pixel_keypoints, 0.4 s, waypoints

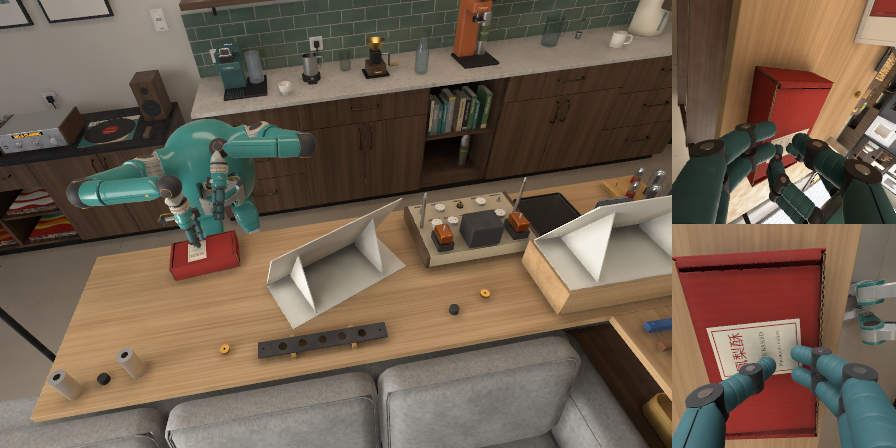R -472 57 1311, 11 72 68, -25 -65 72, 14, tips 0 -16 146, 12 14 146, -12 15 147. L -409 -30 1342, 0 100 0, 35 1 -94, 14, tips 0 16 146, 12 -15 147, -12 -15 147. Base. Camera 1854, -7 -73 -68

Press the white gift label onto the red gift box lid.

R348486504362527507362520501t500501500i500501500m500500500 L383434500383485504383486496t500500500i500500500m500500500 B500500500
